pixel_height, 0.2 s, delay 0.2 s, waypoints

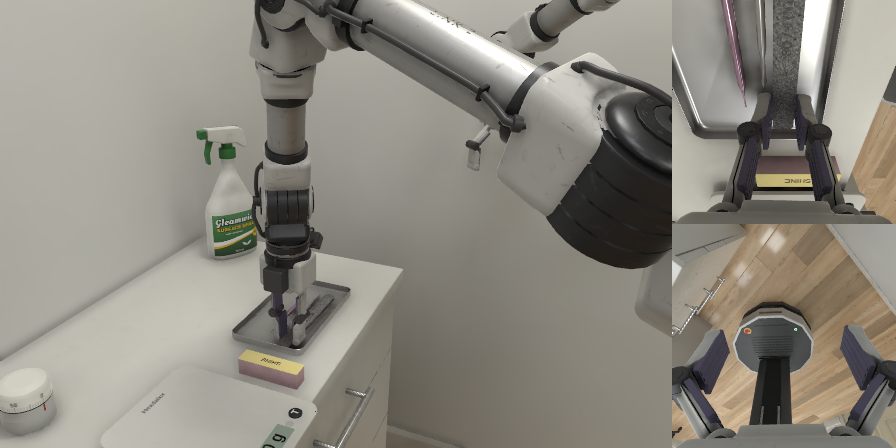R 318 312 1072, 0 100 0, 93 0 38, 96. L -66 492 760, 0 100 0, 91 0 -42, 19. Camera 511, 0 38 93, 100 -1 0

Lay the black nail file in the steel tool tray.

R495166199500500500500 L289330019500499500496
